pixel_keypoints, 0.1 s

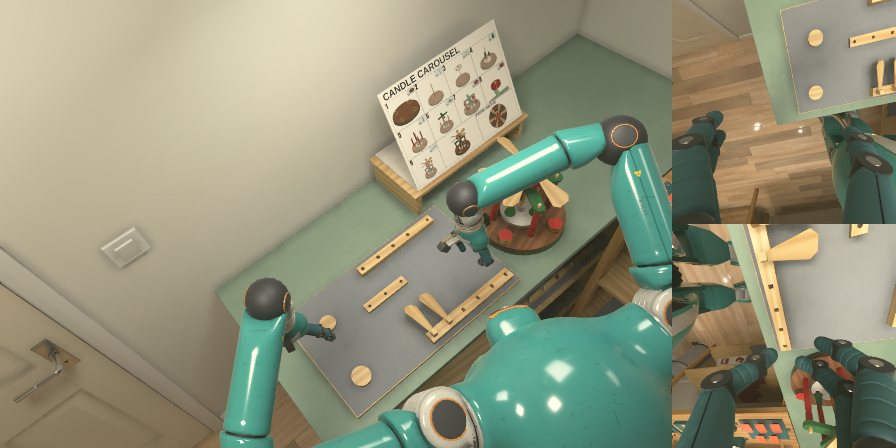R 332 76 1226, 32 54 78, -46 -63 62, 29, tips 0 -16 145, 12 41 146, -12 20 146. L -80 252 1029, 13 55 82, 92 -38 11, 126, tips 0 75 145, 12 -74 147, -12 -74 147. Base. Camera 1286, -14 -56 -82

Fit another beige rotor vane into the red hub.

R621527503631584498624555502t500499500i500500500m500500500 L446653500493666500425710500 B500500500
